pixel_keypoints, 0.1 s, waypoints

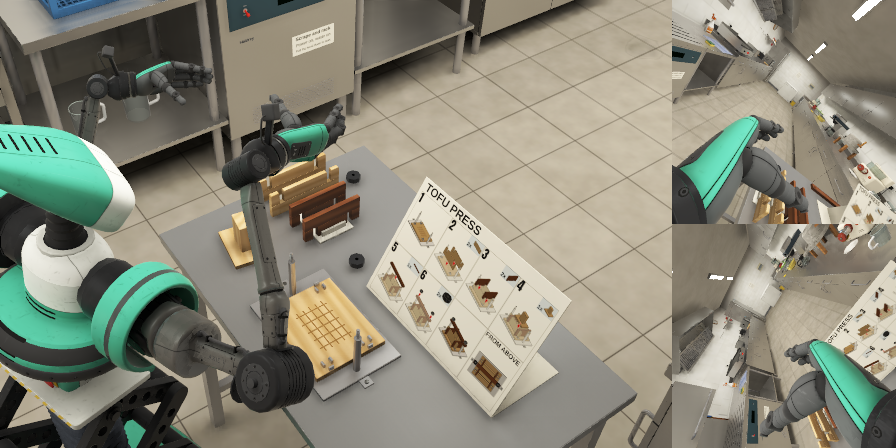R -52 -211 1436, -7 -67 74, 96 15 23, 96, tips 15 -12 123, 21 106 124, 4 106 125, -13 107 122, -28 104 102. L -331 -322 1875, 90 39 -18, -41 68 -61, 96, tips 15 12 123, 21 -106 124, 4 -106 125, -13 -107 122, -28 -104 102. Base. Camera 1409, 1 -71 -70

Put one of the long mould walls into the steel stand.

hold
